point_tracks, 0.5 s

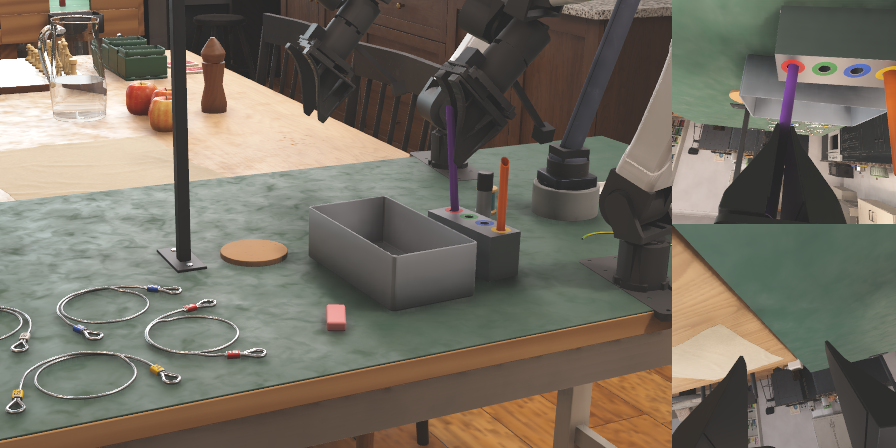R -31 -185 1853, -59 81 0, 32 24 -92, 75. L 164 -89 1489, -66 75 -8, 38 24 -89, 10. Camera 505, 2 -95 -31
0: (359.2, 52.9, 1.853)
1: (307.7, 107.3, 1.897)
2: (325.1, 115.5, 1.809)
10: (516.5, 89.3, 1.499)
11: (463.7, 158.2, 1.476)
12: (452.9, 153.9, 1.503)

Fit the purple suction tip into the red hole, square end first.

0: (359.2, 52.9, 1.853)
1: (307.7, 107.3, 1.896)
2: (325.1, 115.6, 1.809)
10: (521.6, 99.8, 1.501)
11: (464.7, 165.5, 1.480)
12: (455.5, 161.2, 1.503)
